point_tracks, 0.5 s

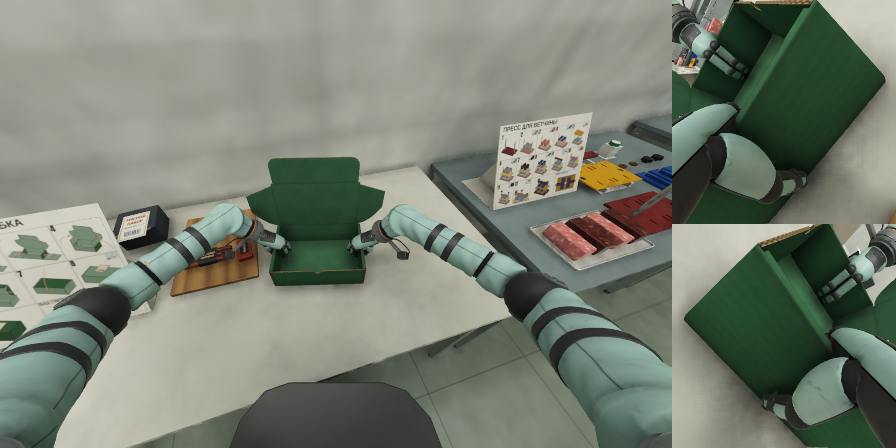R 75 95 707, 0 55 84, -100 -1 0, 4, tips 13 32 103, 17 48 104, 4 50 104. L -176 95 708, 0 55 84, -100 -1 0, 4, tips 14 -31 104, 18 -48 104, 4 -48 105. Base. Head 0 43. Camera 1409, 0 -67 -74
0: (362.6, 233.9, 0.607)
1: (362.4, 253.3, 0.707)
2: (354.8, 253.2, 0.707)
3: (0.013, 0.032, 0.103)
4: (0.017, 0.048, 0.104)
5: (0.004, 0.050, 0.104)
10: (270.0, 233.9, 0.608)
11: (275.4, 253.0, 0.708)
12: (283.1, 253.1, 0.708)
13: (0.014, -0.031, 0.104)
14: (0.018, -0.048, 0.104)
15: (0.004, -0.048, 0.105)
base: (0.000, 0.000, 0.000)
head: (-0.002, 0.749)

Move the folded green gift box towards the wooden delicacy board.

0: (362.4, 234.2, 0.608)
1: (363.5, 253.4, 0.708)
2: (353.5, 253.4, 0.708)
3: (0.013, 0.028, 0.104)
4: (0.017, 0.053, 0.105)
5: (0.004, 0.054, 0.104)
10: (270.3, 234.0, 0.608)
11: (274.5, 253.1, 0.709)
12: (284.5, 253.1, 0.709)
13: (0.013, -0.027, 0.105)
14: (0.018, -0.052, 0.104)
15: (0.004, -0.052, 0.105)
